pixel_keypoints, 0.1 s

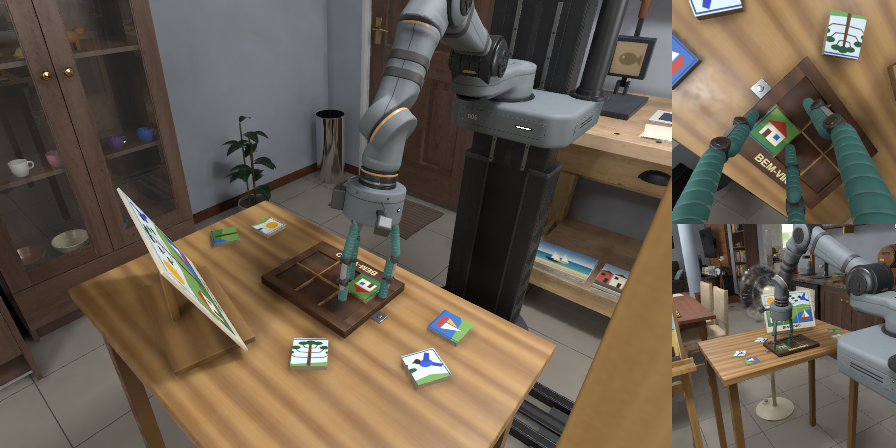R 43 114 813, -13 92 38, -66 21 -72, 77. Base. Camera 555, -1 -85 -52

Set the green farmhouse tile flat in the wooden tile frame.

R532500499538577499505602499 B500500500
